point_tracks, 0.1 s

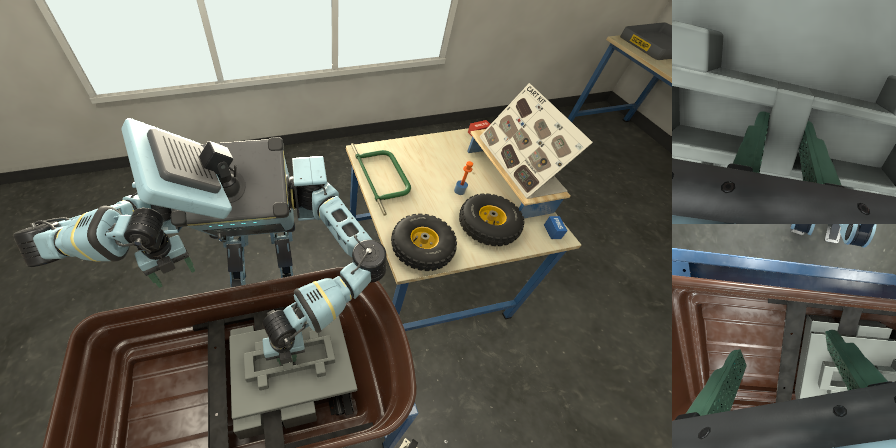R -445 141 1018, 1 63 77, 85 -41 33, 80. L -148 408 1116, 0 66 76, 98 -16 15, 30. Base. Camera 1227, 0 -64 -77
0: (157.7, 248.7, 0.925)
1: (155.9, 282.3, 1.001)
2: (191.9, 265.7, 1.034)
10: (282.1, 341.2, 1.026)
11: (294.4, 355.8, 1.120)
12: (278.1, 359.4, 1.113)
base: (0.000, 0.000, 0.000)

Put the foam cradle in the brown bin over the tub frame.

0: (157.8, 248.4, 0.925)
1: (156.0, 282.0, 1.002)
2: (191.9, 265.5, 1.035)
10: (282.4, 341.8, 1.032)
11: (292.8, 355.1, 1.128)
12: (279.9, 358.0, 1.122)
